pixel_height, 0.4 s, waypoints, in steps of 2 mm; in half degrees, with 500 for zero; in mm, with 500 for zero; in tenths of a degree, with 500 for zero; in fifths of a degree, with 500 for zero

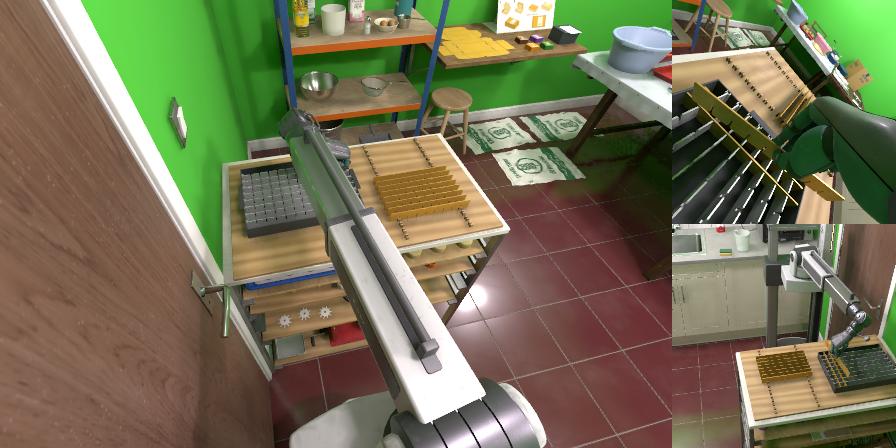R 5 672 776, 8 100 -3, 91 -6 41, 0, tips 15 41 122, 24 55 121, 5 54 122, -8 29 64, -17 31 57. Base. Head -10 50. Camera 1673, 0 77 64, 100 0 0

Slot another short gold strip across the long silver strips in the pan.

R324170494498520500500t502512495i498493498m500493496r500500499l501500500 B500500500
